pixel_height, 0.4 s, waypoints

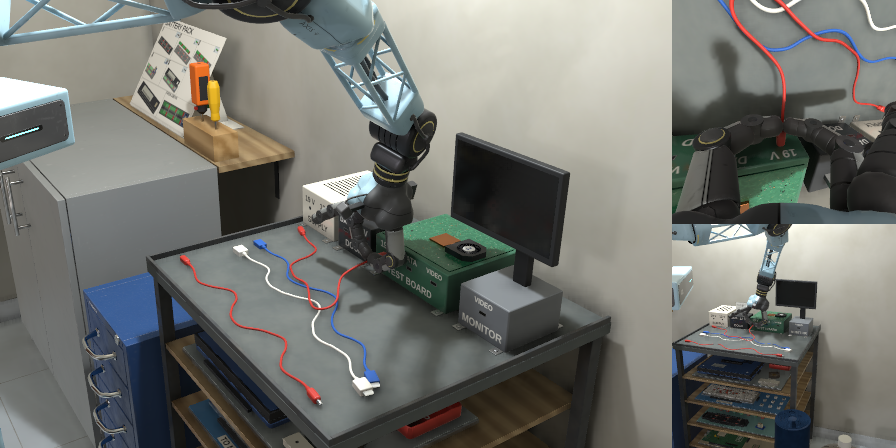R 59 630 1254, -17 96 21, -57 -27 78, 0, tips 0 -13 158, 30 126 156, 0 9 160, -30 125 156. Base. Camera 676, 0 41 91, 100 0 0

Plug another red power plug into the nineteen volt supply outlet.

R368258046500500500515t500494500i500499501m500509500r500499501 B500500500
